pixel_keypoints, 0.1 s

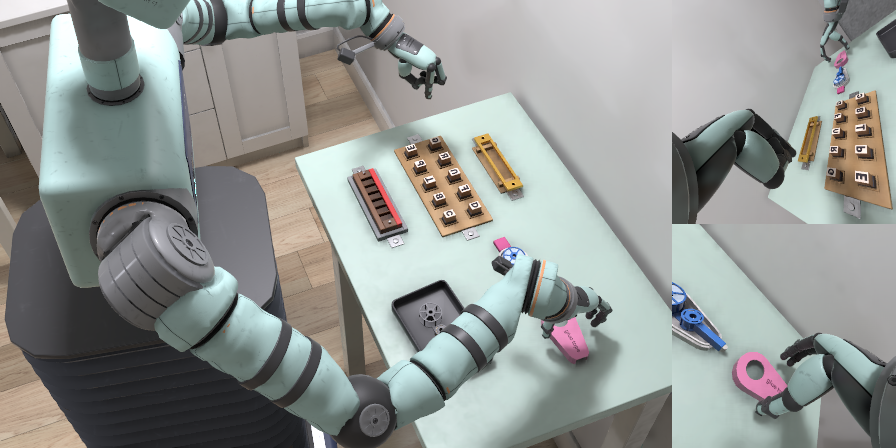R 356 152 1285, 6 61 79, 94 -30 16, 63, tips 13 1 105, 18 77 106, 3 77 105. L 162 -229 1479, 29 68 68, -85 -14 51, 0, tips 18 -37 67, 15 -39 104, 6 -36 63. Base. Camera 1959, -6 -62 -78

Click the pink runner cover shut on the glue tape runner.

R744583502708661502753637501t500502500i500498500m500498500 L575220500t500500500i499499501m500500500 B500500500
